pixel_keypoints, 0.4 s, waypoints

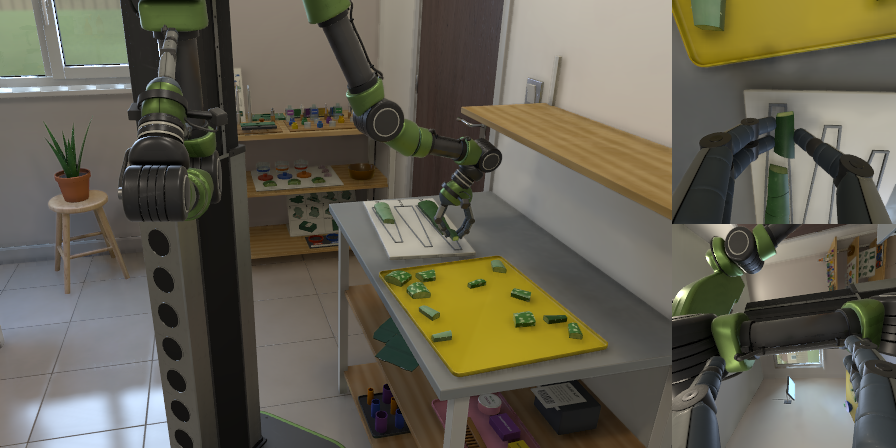R -249 -215 905, -10 -52 85, -6 86 51, 126, tips 0 -75 146, 12 74 147, -12 74 147. L 336 23 1663, 2 92 39, -100 4 -4, 18, tips 0 18 145, 12 -16 147, -12 -16 147. Base. Camera 1530, 0 -92 -39

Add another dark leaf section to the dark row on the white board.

R330333500336221500344358500 L616443530609501530617501529t500495498i500504499m500505499 B500500500
